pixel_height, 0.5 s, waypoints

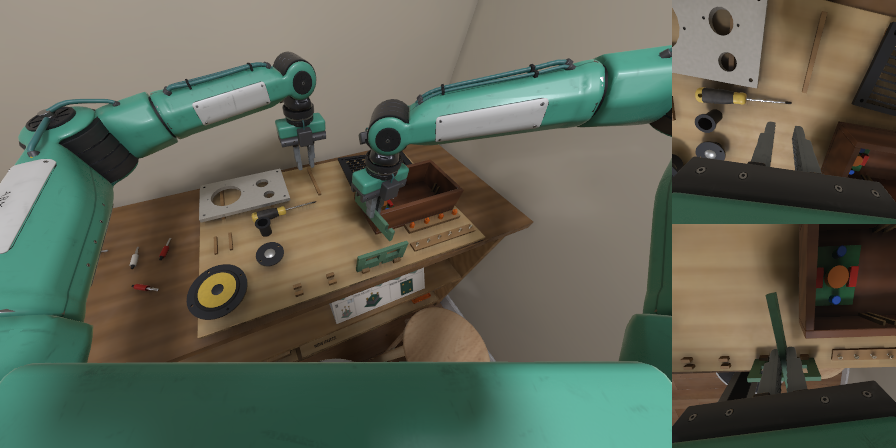R 91 400 368, 0 100 0, 88 0 48, 8. L -84 370 517, 0 100 0, 94 0 35, 23. Base. Head 0 50. Camera 538, 0 77 63, 100 0 0

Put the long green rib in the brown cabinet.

R393193143500569499492 L304162169 B500500500
